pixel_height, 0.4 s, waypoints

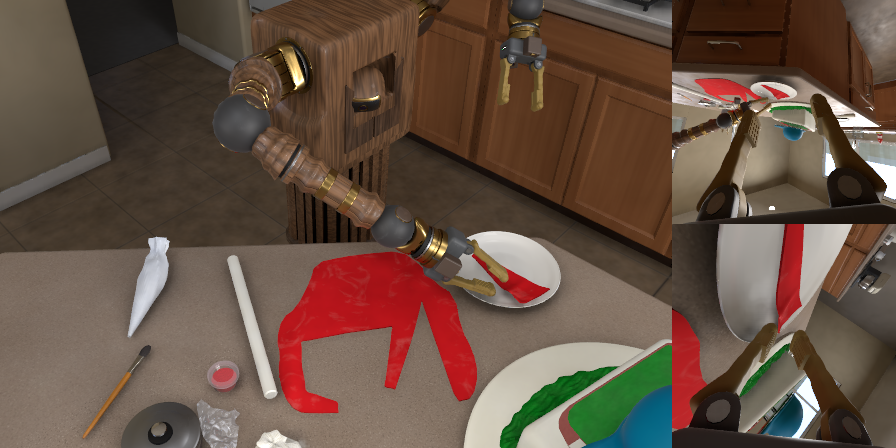R 263 794 768, 85 51 -11, 52 -84 17, 18. L 375 667 1166, -10 68 -73, 95 27 13, 64. Camera 845, -1 65 76, 100 1 0

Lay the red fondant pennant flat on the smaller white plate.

R485255109481481528512 L519099178
